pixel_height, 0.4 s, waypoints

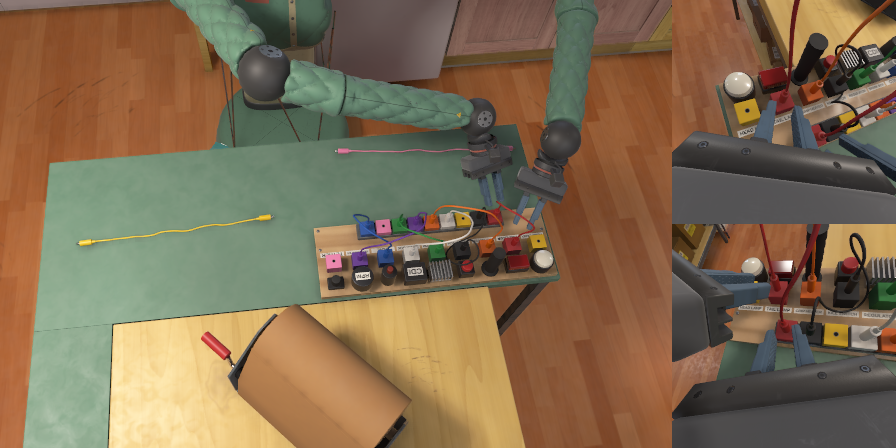R 419 1363 742, 29 69 -66, -91 -1 -41, 23. L 482 1358 677, -29 69 -66, -92 -1 40, 23. Base. Camera 1451, 2 90 44, 100 -2 0

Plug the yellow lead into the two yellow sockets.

R484182125502497504500 L530188152503501496500 B500500499
